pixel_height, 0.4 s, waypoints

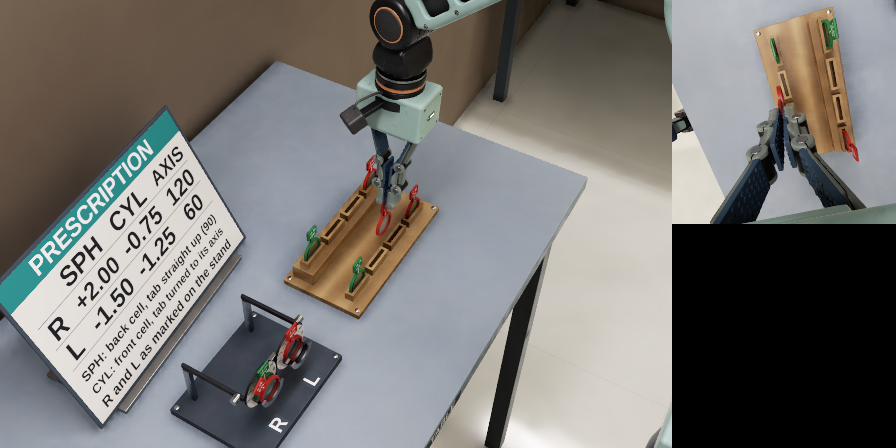R 60 899 886, -5 100 -7, -85 -1 53, 2. Base. Camera 1044, -1 74 68, 100 2 0

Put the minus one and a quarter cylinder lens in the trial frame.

R336264164464500521498
